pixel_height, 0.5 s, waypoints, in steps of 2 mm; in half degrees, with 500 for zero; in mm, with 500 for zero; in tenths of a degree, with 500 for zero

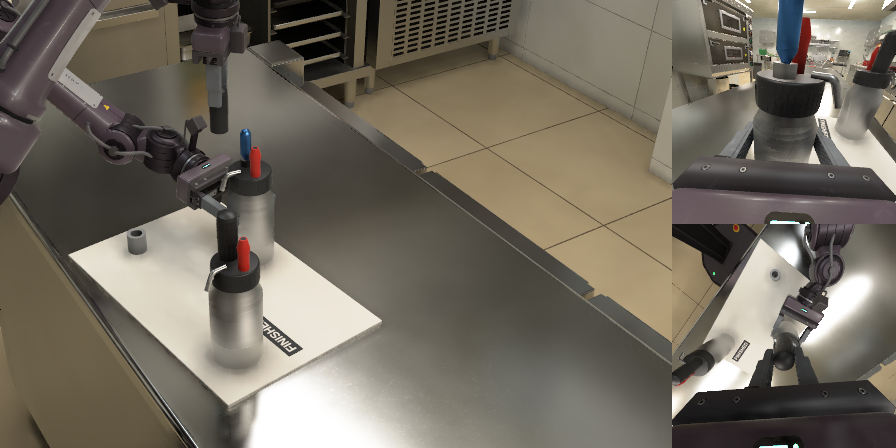R -157 706 1387, -1 100 0, 13 0 99, 28. L -108 914 1383, 77 14 -62, -63 0 -78, 76. Base. Camera 1890, 2 56 83, 100 -4 0

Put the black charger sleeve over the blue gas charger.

R244083598500499500472 L250207488500500500491 B500500500
